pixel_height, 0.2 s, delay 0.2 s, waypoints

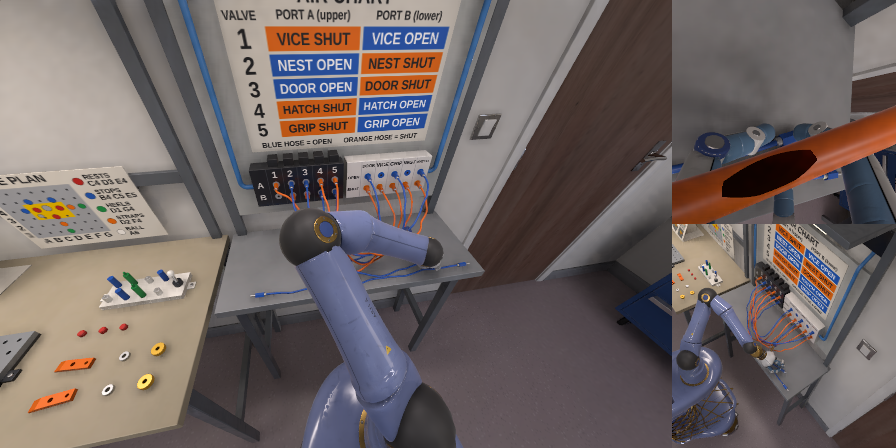R 314 589 513, 37 72 59, 92 -35 -16, 22, tips 0 -19 147, 16 10 146, -17 9 147. Base. Head -10 41. Camera 618, 0 66 75, 100 0 0

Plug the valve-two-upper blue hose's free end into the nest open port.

R424257015500500500500i501500500m500500500 B500500500
